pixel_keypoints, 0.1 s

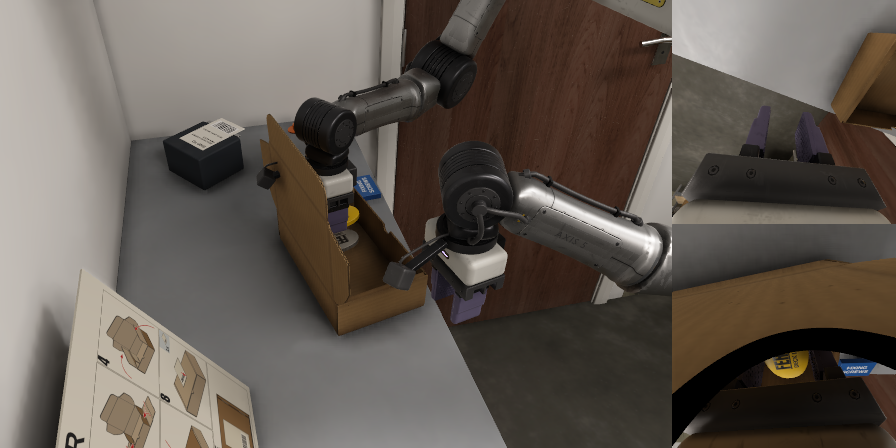R -14 -15 1006, 1 78 62, -42 -56 71, 54. L 151 94 736, 1 79 62, -42 -56 72, 34. Base. Camera 686, -1 -78 -62

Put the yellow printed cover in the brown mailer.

R489421520499522522484490515 L630498500
